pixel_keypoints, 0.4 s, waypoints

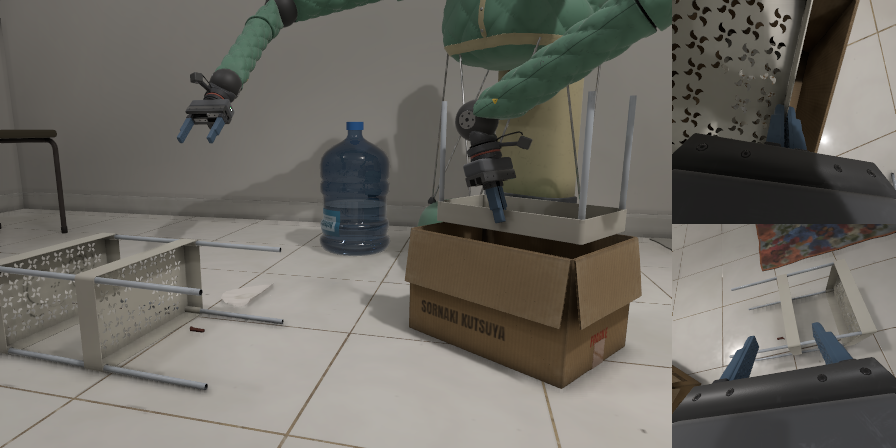R -351 -218 1232, -23 79 -57, -95 -5 31, 76. L 343 -15 1019, 22 97 -8, -78 13 -61, 3. Camera 461, -1 -98 -19

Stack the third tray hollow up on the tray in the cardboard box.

R378323500 L646501525657582528662581524
